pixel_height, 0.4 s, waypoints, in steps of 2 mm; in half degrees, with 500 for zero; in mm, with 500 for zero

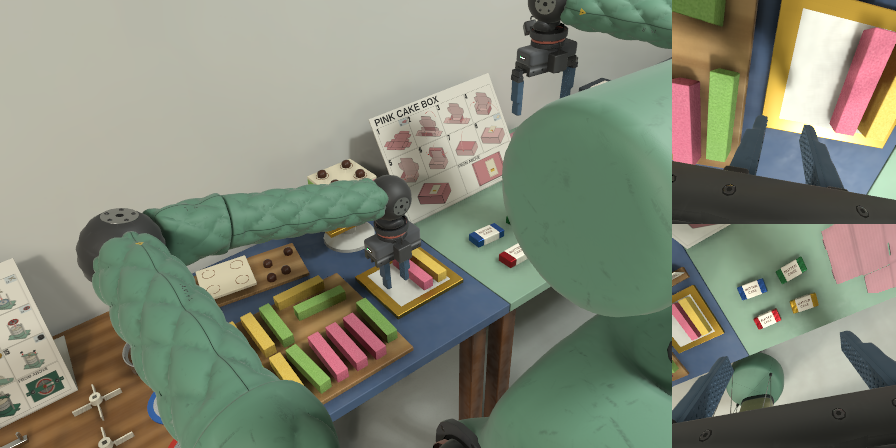R 374 499 1074, -1 100 0, 93 0 36, 110. L 32 779 879, 0 100 0, 86 -1 51, 34. Camera 1642, -7 58 81, 99 12 0

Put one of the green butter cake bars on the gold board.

R540101571 L374306421499500500500
